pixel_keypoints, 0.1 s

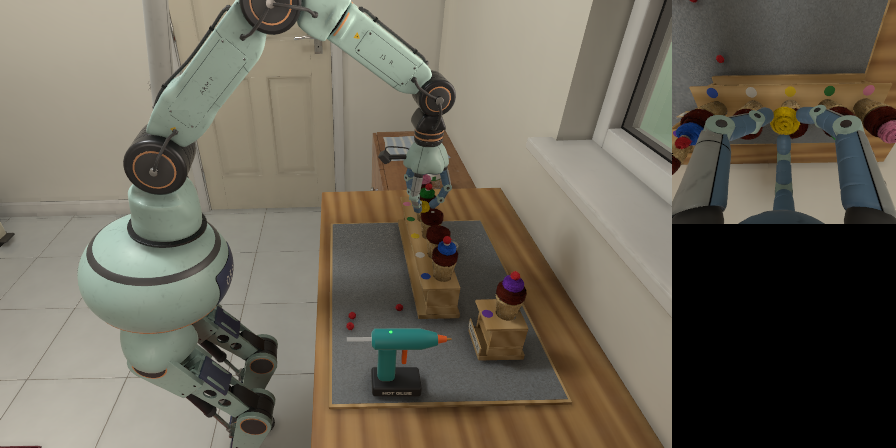R 196 -49 1026, 2 83 56, 51 -49 71, 32, tips 0 -23 146, 21 13 146, -21 12 146. Base. Camera 1487, -3 -83 -56

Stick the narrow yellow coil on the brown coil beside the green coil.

R600388508592465512597455501t500504499i494496498m506496498 B500500500
